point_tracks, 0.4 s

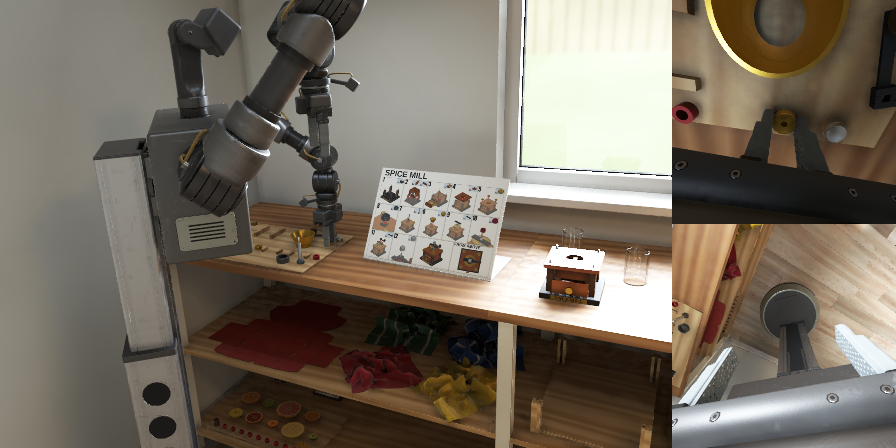R -38 -178 1405, 6 94 32, 22 30 -93, 110. L -21 58 2070, 6 94 32, 54 -31 78, 24. Base. Camera 755, -6 -94 -33
0: (314.6, 91.5, 1.366)
1: (313.1, 139.8, 1.465)
2: (324.3, 150.5, 1.345)
10: (326.3, 206.2, 2.031)
11: (332.3, 238.2, 2.087)
12: (325.1, 242.5, 2.053)
base: (0.000, 0.000, 0.000)

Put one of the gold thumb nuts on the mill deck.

0: (314.4, 91.5, 1.366)
1: (312.9, 139.8, 1.465)
2: (324.1, 150.5, 1.345)
10: (335.8, 184.1, 1.956)
11: (338.9, 218.9, 2.004)
12: (337.0, 220.9, 1.986)
